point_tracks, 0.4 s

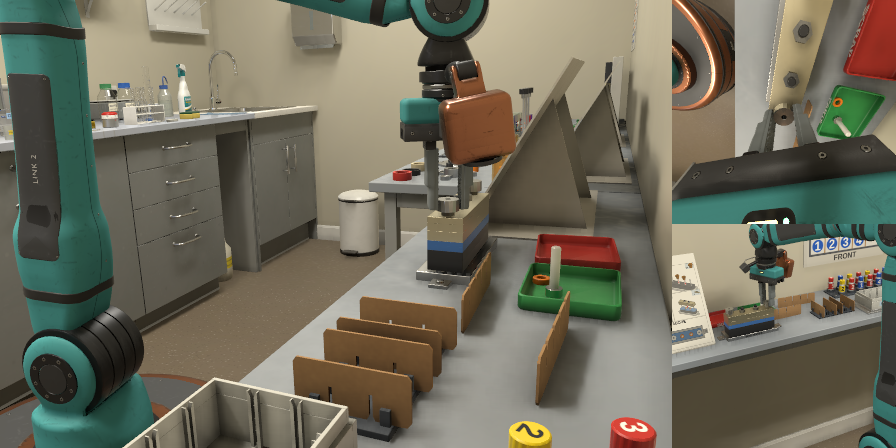R 136 -31 701, 3 97 24, 100 -3 -1, 26. Camera 244, -4 -97 -24
0: (448.3, 97.1, 0.672)
1: (428.3, 198.5, 0.701)
2: (465.9, 197.3, 0.701)

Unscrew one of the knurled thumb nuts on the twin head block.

0: (447.6, 97.5, 0.673)
1: (444.6, 199.8, 0.693)
2: (449.3, 196.5, 0.710)
